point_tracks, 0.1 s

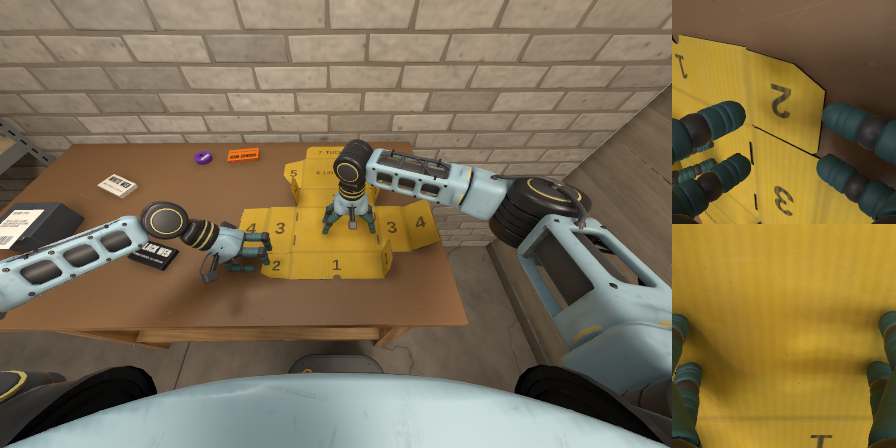R 36 2 629, 0 57 82, -100 1 -1, 112, tips 18 -66 131, 19 66 131, -19 66 131, -19 -66 131. L -176 89 551, 62 44 65, -79 36 50, 40, tips 19 28 112, 19 -28 112, -19 -28 112, -19 28 112. Base. Head 0 55. Camera 1402, 0 -57 -82
0: (350.2, 195.0, 0.530)
1: (371.2, 223.5, 0.629)
2: (324.3, 224.1, 0.628)
3: (0.018, -0.066, 0.131)
4: (0.019, 0.066, 0.131)
5: (-0.019, 0.066, 0.131)
6: (-0.019, -0.066, 0.131)
10: (216.7, 240.0, 0.473)
11: (256.2, 262.5, 0.566)
12: (271.5, 255.6, 0.536)
13: (0.019, 0.028, 0.112)
14: (0.019, -0.028, 0.112)
15: (-0.019, -0.028, 0.112)
16: (-0.019, 0.028, 0.112)
base: (0.000, 0.000, 0.000)
head: (-0.002, 0.963)

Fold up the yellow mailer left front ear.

0: (349.7, 197.2, 0.537)
1: (368.9, 225.1, 0.636)
2: (326.2, 225.9, 0.635)
3: (0.018, -0.062, 0.133)
4: (0.019, 0.062, 0.132)
5: (-0.019, 0.063, 0.132)
6: (-0.019, -0.060, 0.133)
10: (220.6, 243.5, 0.486)
11: (258.5, 265.0, 0.578)
12: (273.5, 258.5, 0.549)
13: (0.019, 0.029, 0.112)
14: (0.019, -0.028, 0.113)
15: (-0.019, -0.029, 0.113)
16: (-0.019, 0.029, 0.112)
head: (-0.005, 0.962)
